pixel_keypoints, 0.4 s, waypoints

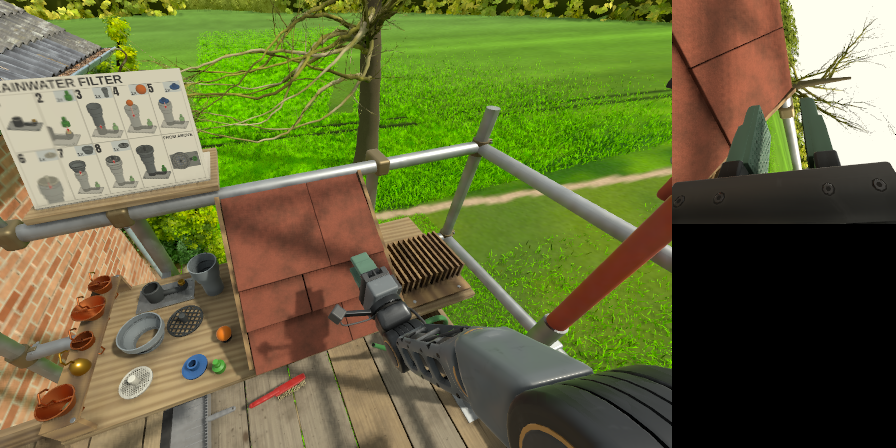R 53 92 594, -40 -65 64, 0 -70 -71, 30. Base. Head 52 42. Camera 737, 0 -75 -67

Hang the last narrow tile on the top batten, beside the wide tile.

done
